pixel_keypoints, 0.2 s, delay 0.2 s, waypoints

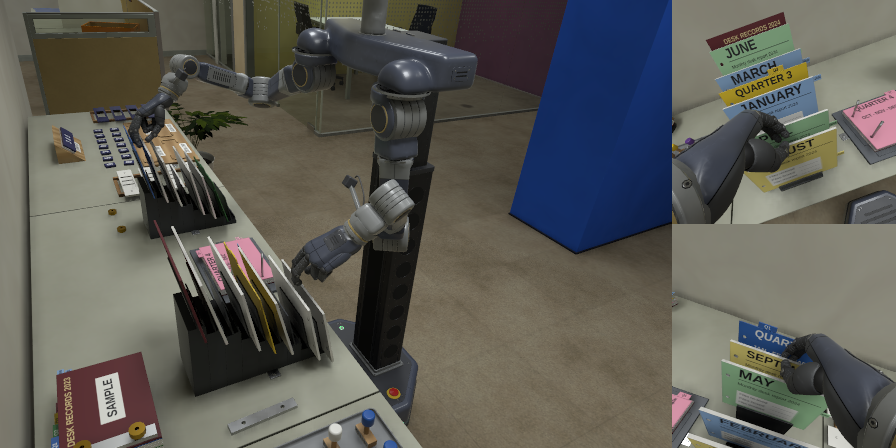R -515 -233 1389, 9 98 16, -90 15 -40, 9, tips 21 65 111, 21 90 125, 4 87 125, -10 38 59, -21 38 55. L -51 102 1047, -27 64 72, 85 -20 49, 10, tips 18 -57 117, 23 -80 126, 4 -83 129, -10 -38 58, -21 -37 55. Base. Camera 795, 6 -87 -49

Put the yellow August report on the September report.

R315323508324386507318387510t500500500i500499500r500500499l501500500 L490517500482567500470572500t501500500i500500500m500500500r500500500l501500500 B500499500
